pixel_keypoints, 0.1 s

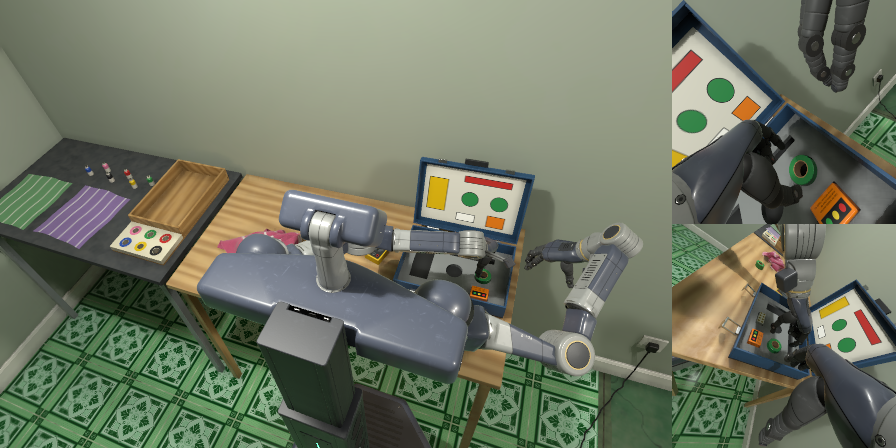R 596 142 1277, 10 67 74, -79 -40 47, 96, tips 15 -12 123, 21 106 124, 4 106 125, -13 107 122, -28 104 102. L 457 129 1409, 10 68 73, -60 63 -50, 38, tips 15 -10 125, 15 -83 125, 6 -44 74, -10 -40 66, -22 -39 60. Base. Camera 1250, -10 -67 -74

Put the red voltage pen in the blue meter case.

R722534500t500500500 L644510494636557495642540493t500496500i500504500m500500499r500500500l501499500 B500500500
